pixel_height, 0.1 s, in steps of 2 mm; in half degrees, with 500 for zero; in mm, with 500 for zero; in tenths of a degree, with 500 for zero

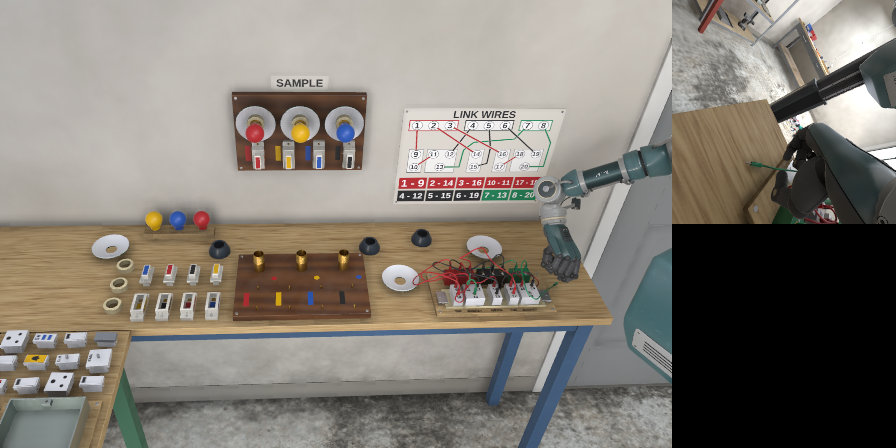R 587 1025 1082, -23 95 -23, 47 -10 -88, 7, tips 18 31 106, 18 62 108, 6 44 75, -10 40 66, -21 39 60. Base. Camera 1916, 2 63 78, 100 -3 0

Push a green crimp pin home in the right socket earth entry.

R552278443503500496501t500500500i500500500m500500500r500500500l500500500
